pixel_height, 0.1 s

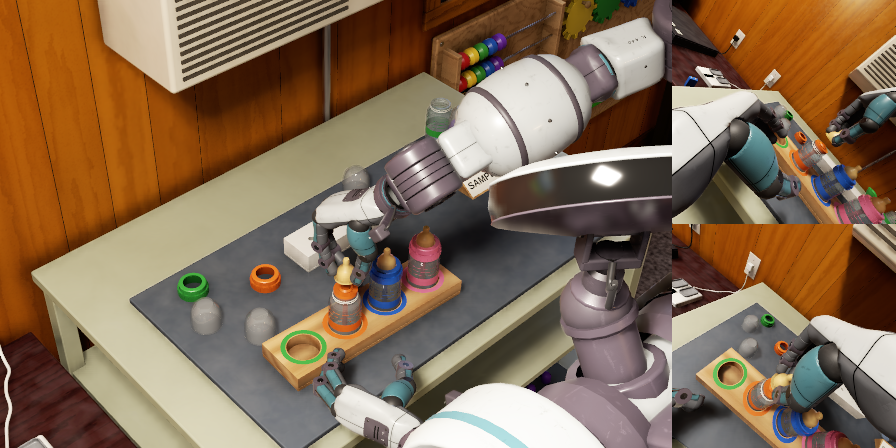R 22 1103 1171, 0 100 0, -79 0 61, 21, tips 21 33 154, 30 74 155, 5 76 155. L 58 1175 1040, 4 22 97, 100 -1 -4, 69, tips 21 -13 153, 29 -102 155, 6 -102 155. Base. Camera 1269, 1 66 76, 100 -1 0

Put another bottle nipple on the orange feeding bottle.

R343270158500500500485t500506498i500495499m500498499 L367363093500500500501t500500500i500500500m500499500 B500500500
